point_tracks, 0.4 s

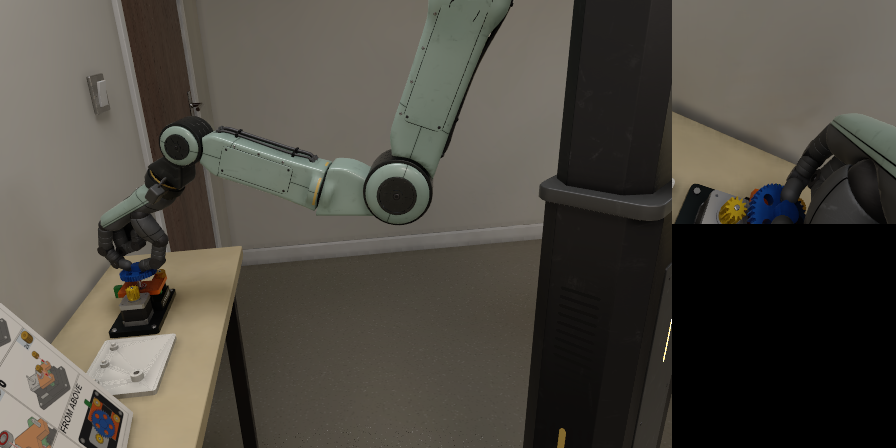R -353 82 911, 3 93 37, -98 -5 21, 6, tips 22 38 128, 24 71 131, 8 54 75, -13 51 67. Base. Camera 1313, -6 -93 -36
0: (123.8, 205.7, 0.867)
1: (142.7, 269.8, 0.908)
2: (129.7, 268.8, 0.914)
3: (0.022, 0.038, 0.128)
4: (0.024, 0.071, 0.131)
5: (0.008, 0.054, 0.075)
6: (-0.013, 0.051, 0.067)
base: (0.000, 0.000, 0.000)

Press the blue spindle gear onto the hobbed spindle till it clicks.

0: (123.1, 207.8, 0.863)
1: (140.7, 270.4, 0.912)
2: (130.4, 269.5, 0.915)
3: (0.023, 0.045, 0.125)
4: (0.025, 0.064, 0.127)
5: (0.008, 0.054, 0.076)
